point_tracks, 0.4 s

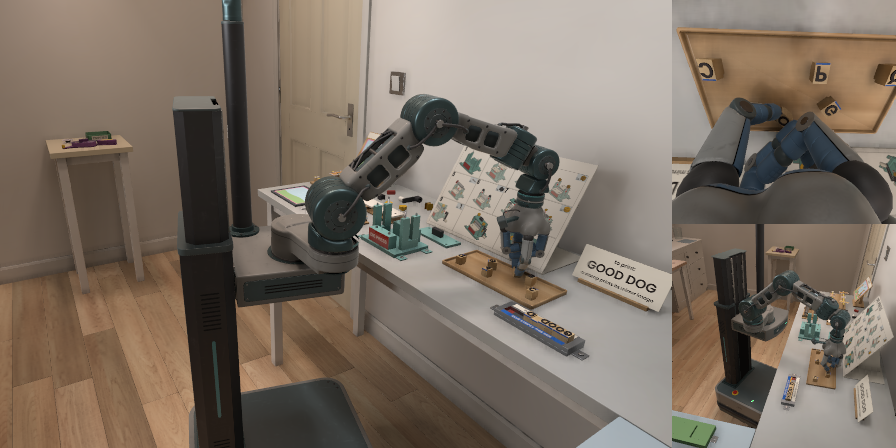R 447 103 1148, -3 93 36, 17 -35 92, 17, tips 0 -18 158, -23 0 94, 0 18 159, 16 0 122. Base. Camera 528, 2 -93 -36
0: (525.4, 219.0, 1.105)
1: (518.5, 268.2, 1.131)
2: (515.6, 261.6, 1.165)
3: (0.000, -0.018, 0.158)
4: (-0.023, 0.000, 0.094)
5: (0.000, 0.018, 0.159)
6: (0.016, 0.000, 0.122)
base: (0.000, 0.000, 0.000)

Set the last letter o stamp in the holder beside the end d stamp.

0: (526.6, 212.7, 1.099)
1: (519.1, 260.9, 1.131)
2: (517.3, 257.0, 1.153)
3: (0.000, -0.013, 0.154)
4: (-0.023, 0.000, 0.098)
5: (0.000, 0.010, 0.153)
6: (0.025, 0.000, 0.106)
